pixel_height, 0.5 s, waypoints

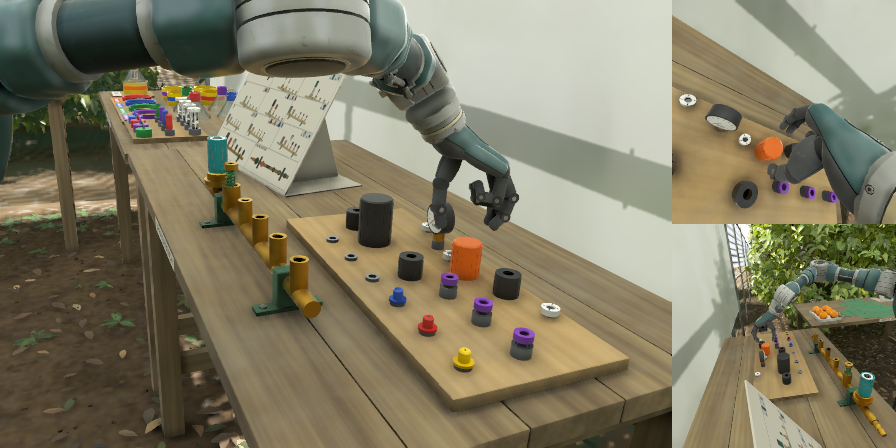R 192 268 775, -2 100 -1, 98 2 20, 60, tips 15 10 124, 23 84 125, 6 84 125, -10 41 66, -21 39 59. Base. Camera 369, 1 34 94, 100 -4 0

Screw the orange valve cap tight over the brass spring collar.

R469229084500500499499t500500500i500500500r500500500l500500500
